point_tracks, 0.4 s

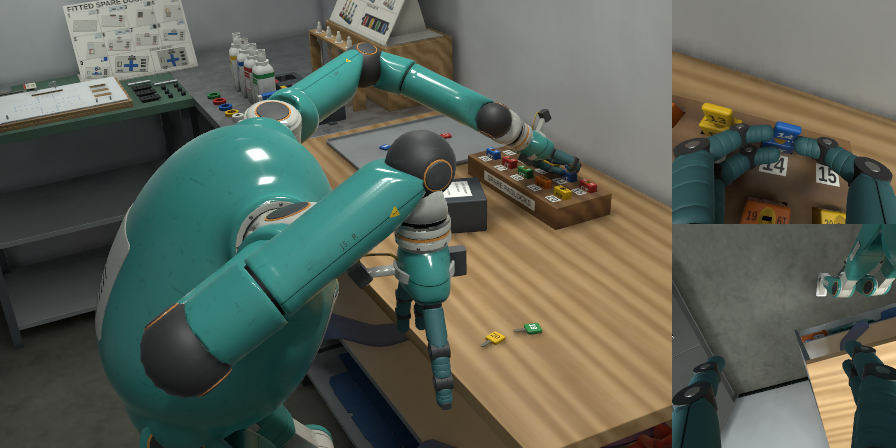R 104 149 949, 8 89 45, -15 -43 89, 126, tips 0 -75 146, 12 74 147, -12 74 147. L 508 -121 1817, 79 39 48, 46 14 -88, 16, tips 0 18 130, 12 -18 131, -12 -11 130. Base. Camera 818, -8 -89 -45
0: (422.8, 262.1, 0.895)
1: (442.9, 392.7, 0.884)
2: (411.1, 319.2, 1.014)
3: (0.000, -0.075, 0.146)
4: (0.012, 0.074, 0.147)
5: (-0.012, 0.074, 0.147)
10: (530.3, 143.7, 1.760)
11: (573.0, 168.5, 1.802)
12: (561.6, 167.1, 1.833)
13: (0.000, 0.018, 0.130)
14: (0.012, -0.018, 0.131)
15: (-0.012, -0.011, 0.130)
base: (0.000, 0.000, 0.000)

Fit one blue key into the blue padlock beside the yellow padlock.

0: (422.9, 262.1, 0.895)
1: (443.1, 392.8, 0.884)
2: (411.3, 319.3, 1.014)
10: (530.6, 145.6, 1.761)
11: (570.8, 170.1, 1.809)
12: (564.4, 169.3, 1.827)
13: (0.000, 0.016, 0.129)
14: (0.012, -0.014, 0.130)
